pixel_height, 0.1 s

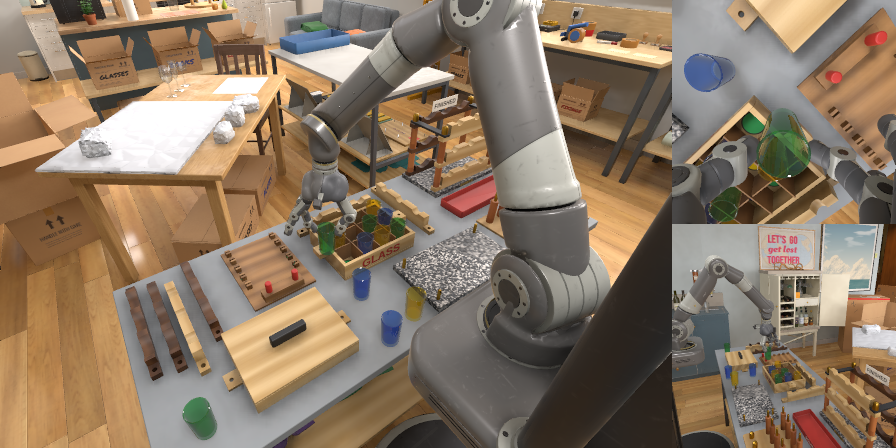R -44 607 763, -3 100 1, -98 -3 22, 41, tips 0 -34 176, 30 95 176, 0 31 178, -30 94 176. Base. Camera 784, -2 62 79, 100 3 0

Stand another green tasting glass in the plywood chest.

R342221179500499499485t500515496i500500500m500477493r500500500 B500500500
